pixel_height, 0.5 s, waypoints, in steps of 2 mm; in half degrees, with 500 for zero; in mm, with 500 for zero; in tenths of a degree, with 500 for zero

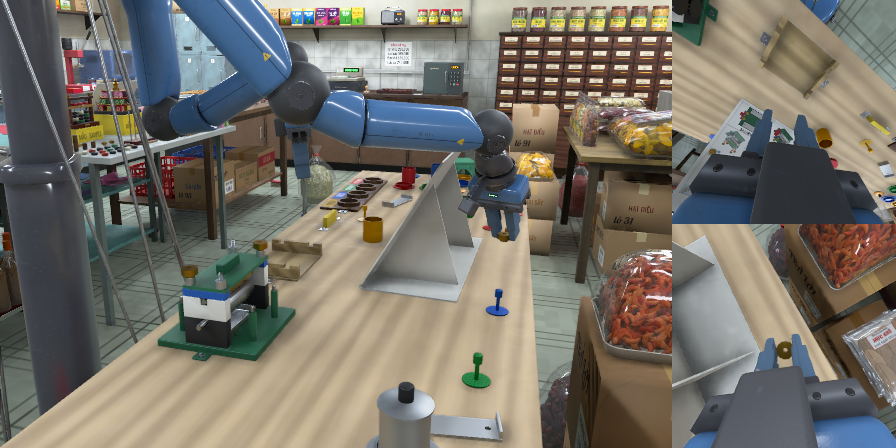R 320 320 1063, 30 87 40, 80 0 -59, 23. L -68 240 1219, 11 99 -4, -12 5 99, 34. Base. Camera 1273, 0 28 96, 100 -1 0

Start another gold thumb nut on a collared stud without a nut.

R470282445500500500477 L302170516 B500500500
